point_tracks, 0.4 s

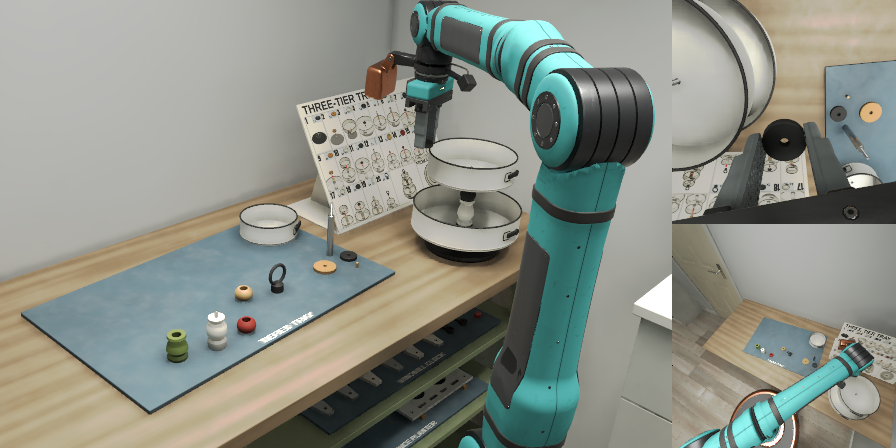R 176 -167 1473, -5 90 43, -55 34 -76, 34. Camera 1497, 4 -90 -43
0: (430.4, 78.3, 1.421)
1: (430.2, 134.8, 1.493)
2: (417.7, 141.6, 1.452)

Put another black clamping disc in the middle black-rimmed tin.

0: (467.1, 79.0, 1.485)
1: (462.0, 134.9, 1.546)
2: (459.0, 137.7, 1.529)
